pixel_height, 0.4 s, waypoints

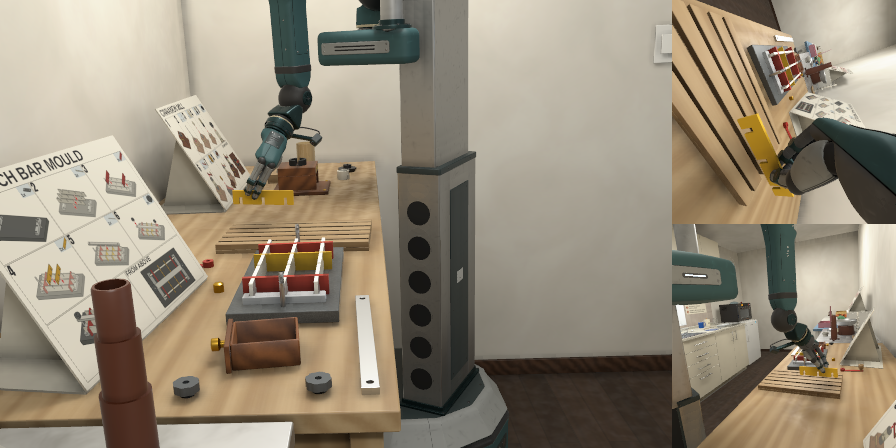R -193 317 1479, -48 88 3, -8 -1 -100, 0, tips 15 40 124, 21 54 125, 4 54 125. Base. Camera 412, -1 26 97, 100 5 0

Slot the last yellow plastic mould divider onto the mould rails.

R242174147501499500500t502514495i499492497m501495498 B500500500
